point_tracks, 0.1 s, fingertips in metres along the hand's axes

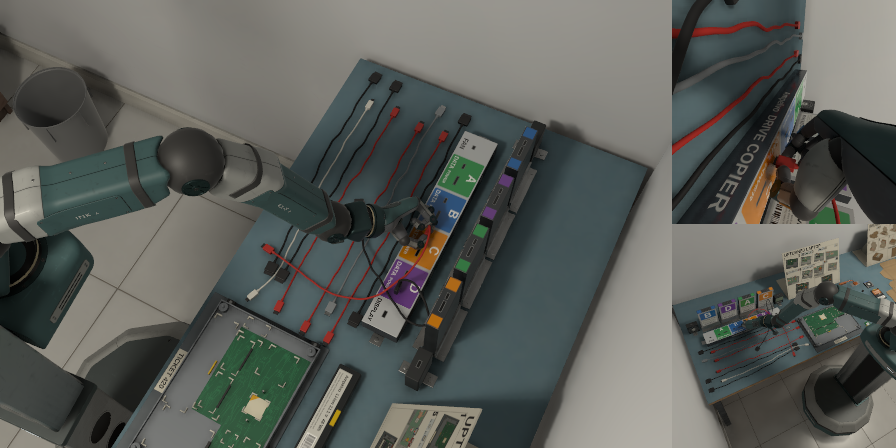R 191 27 1528, 72 59 35, 51 -81 30, 1, tips 15 36 105, 18 59 108, 7 45 62. Base. Camera 1431, -7 -44 -89
0: (388.7, 200.2, 1.486)
1: (428.4, 240.7, 1.525)
2: (433.3, 232.3, 1.531)
3 thumb: (0.015, 0.036, 0.105)
4 index: (0.018, 0.059, 0.108)
5 middle: (0.007, 0.045, 0.062)
base: (0.000, 0.000, 0.000)

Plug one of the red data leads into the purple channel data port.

0: (388.3, 201.1, 1.489)
1: (427.9, 241.4, 1.529)
2: (432.6, 233.3, 1.535)
3 thumb: (0.019, 0.048, 0.099)
4 index: (0.021, 0.046, 0.101)
5 middle: (0.007, 0.046, 0.062)
